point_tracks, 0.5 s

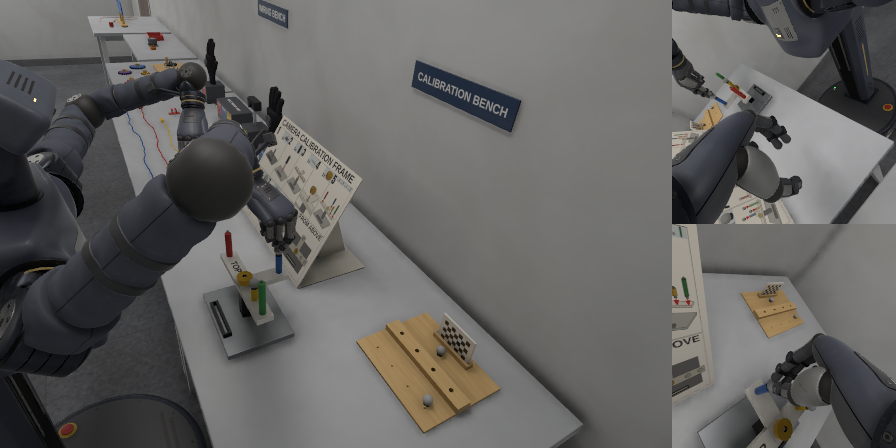R -116 36 837, -7 83 56, 85 34 -39, 0, tips 15 41 125, 24 53 126, 7 52 126, -10 40 66, -21 39 60. L -392 -168 1119, -7 83 55, -15 -56 82, 46, tips 15 -16 125, 24 -77 125, 6 -77 125, -10 -41 66, -21 -39 60. Base. Camera 683, 8 -83 -55
0: (277.1, 189.0, 0.770)
1: (273.4, 239.4, 0.841)
2: (281.3, 242.9, 0.833)
3: (0.015, 0.041, 0.125)
4: (0.024, 0.053, 0.126)
5: (0.007, 0.052, 0.126)
6: (-0.010, 0.040, 0.066)
7: (-0.021, 0.039, 0.060)
10: (183.5, 117.1, 1.053)
11: (190.9, 155.2, 1.146)
12: (187.6, 165.9, 1.093)
13: (0.015, -0.016, 0.125)
14: (0.024, -0.077, 0.125)
15: (0.006, -0.077, 0.125)
16: (-0.010, -0.041, 0.066)
17: (-0.021, -0.039, 0.060)
base: (0.000, 0.000, 0.000)

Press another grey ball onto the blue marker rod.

0: (277.1, 195.3, 0.778)
1: (273.2, 244.7, 0.849)
2: (281.1, 248.3, 0.841)
3: (0.015, 0.050, 0.121)
4: (0.022, 0.050, 0.124)
5: (0.006, 0.046, 0.123)
6: (-0.010, 0.040, 0.062)
7: (-0.021, 0.040, 0.056)
10: (183.7, 117.1, 1.054)
11: (191.0, 155.3, 1.147)
12: (187.7, 165.9, 1.093)
17: (-0.021, -0.039, 0.059)
